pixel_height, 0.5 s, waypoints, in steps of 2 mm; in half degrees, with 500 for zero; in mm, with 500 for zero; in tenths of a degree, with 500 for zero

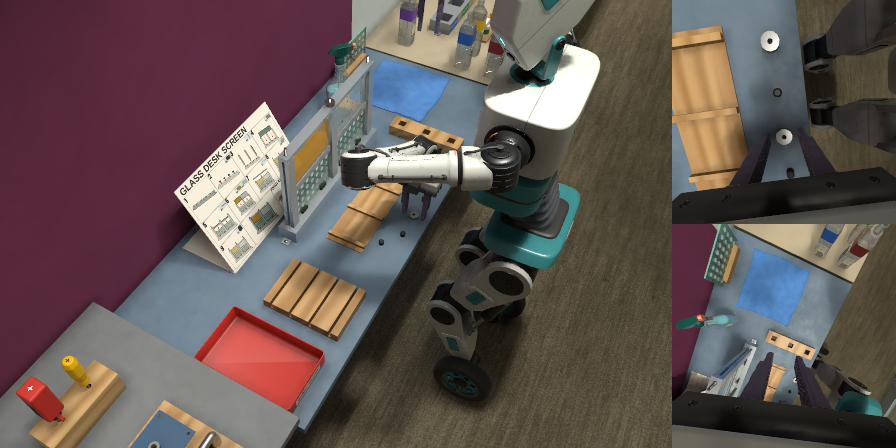R 269 990 1587, 0 100 0, 97 0 -25, 39. L 227 1363 1178, 0 100 0, 87 0 -49, 50. Base. Camera 2108, -1 77 64, 100 1 0

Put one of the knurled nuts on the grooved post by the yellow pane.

R427026559 L413213368500500501460 B500500500
